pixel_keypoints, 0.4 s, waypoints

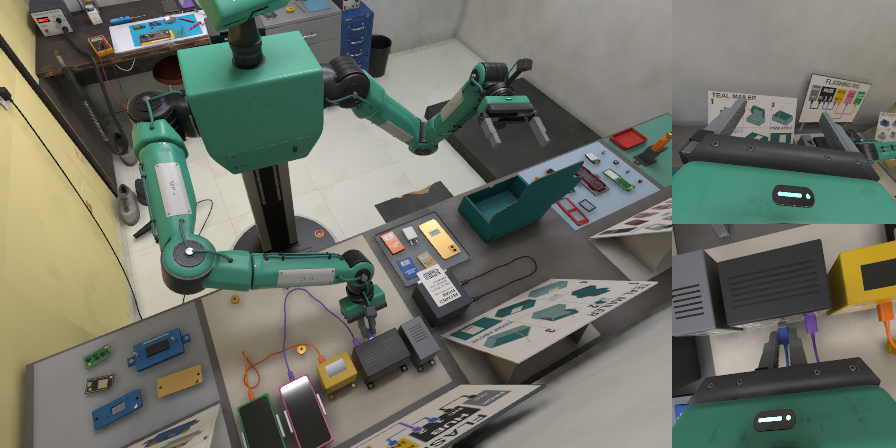R 86 285 949, 18 87 47, -91 33 -26, 15. L 416 -188 804, 14 88 -46, -98 7 -16, 110. Base. Camera 1816, 2 -57 -82

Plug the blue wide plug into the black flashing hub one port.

R526611494536660492529664496 L663318500655376500707374500 B500500500
